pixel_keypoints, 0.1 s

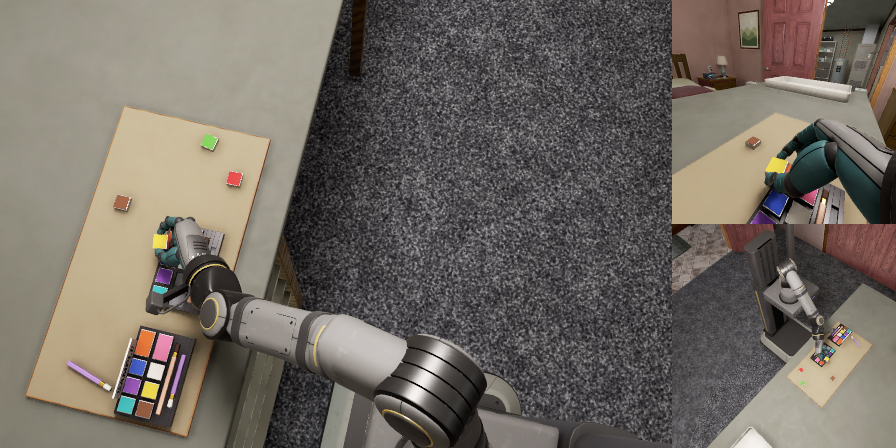R -262 27 1014, -67 8 74, 7 -98 17, 9, tips 13 24 104, 13 55 105, 6 36 55. Base. Camera 1048, 1 -25 -97

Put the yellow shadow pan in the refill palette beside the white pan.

R380587494342586502345566499t501506499i501494499m500500500 B500500500
